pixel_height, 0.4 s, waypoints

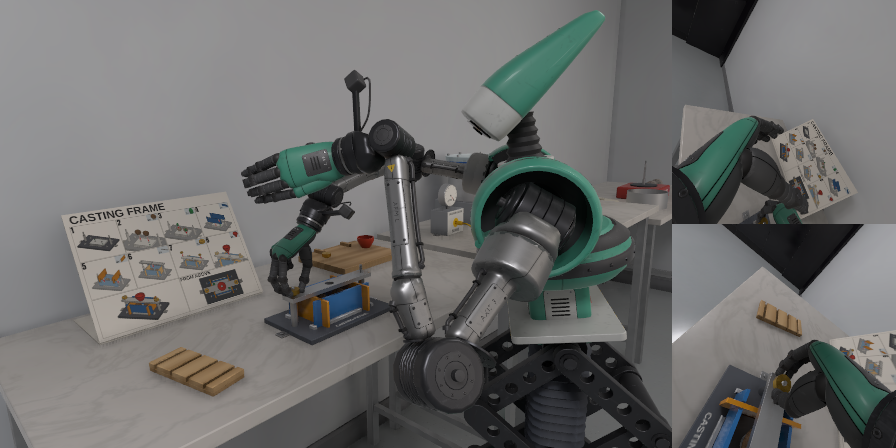R -104 357 1001, 0 100 0, -80 0 -59, 19, tips 16 31 124, 24 63 125, 6 66 125, -10 43 56, -22 41 51. L -100 81 841, -45 23 86, 86 -14 49, 96, tips 15 12 123, 21 -106 124, 4 -106 125, -13 -107 122, -28 -104 102. Base. Camera 455, -1 21 98, 100 4 0

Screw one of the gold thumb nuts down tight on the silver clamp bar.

R293288097500539500485t503527489i497485495m499485493r500500500l500500500 L279168373500500500500 B500500500
